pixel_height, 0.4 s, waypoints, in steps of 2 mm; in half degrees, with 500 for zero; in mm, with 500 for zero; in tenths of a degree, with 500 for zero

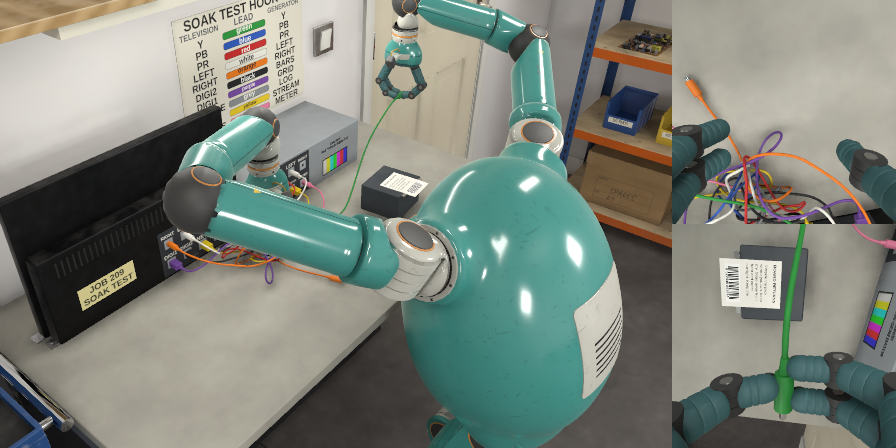R 160 658 1478, -1 100 1, -89 -2 45, 5, tips 0 -12 128, 12 10 130, -12 11 131. L -124 759 1043, 5 100 -4, -83 2 -56, 75, tips 0 46 146, 12 -46 147, -12 -46 147. Base. Camera 1785, 0 57 82, 100 -1 0

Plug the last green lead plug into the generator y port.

R397098562500500500495t500511494i500490495m500489495 L269235512500500500499t500501499i500500500m500500500 B499500500
